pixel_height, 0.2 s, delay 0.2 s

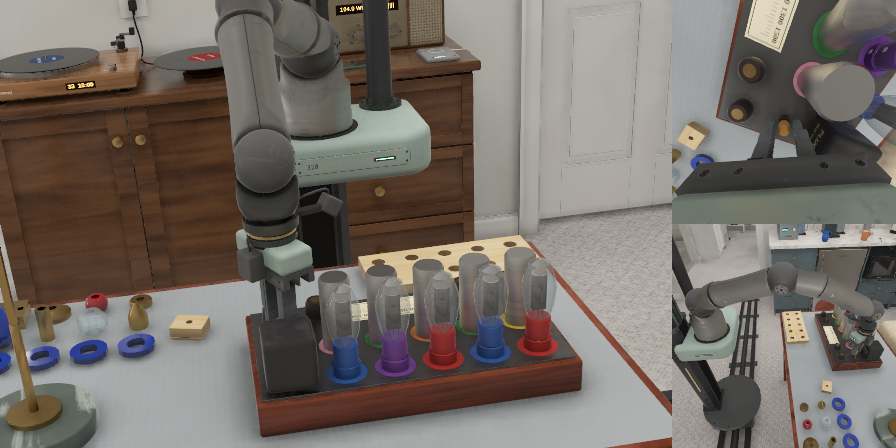R -112 587 1055, 0 100 0, 59 0 -81, 25. Base. Camera 675, -3 39 92, 100 7 0

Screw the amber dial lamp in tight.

R280321088500500500494 B500500500
